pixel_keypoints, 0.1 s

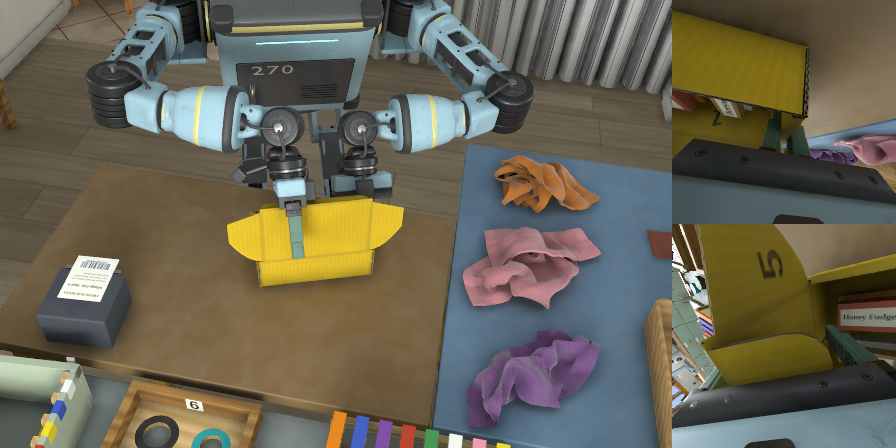R -73 37 1261, 9 98 17, -14 -15 98, 110. L 57 23 1393, 8 98 16, 99 -10 13, 9. Camera 1033, 2 -71 -70

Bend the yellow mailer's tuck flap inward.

R450421495460535503454509501 L523427502533517501522518502
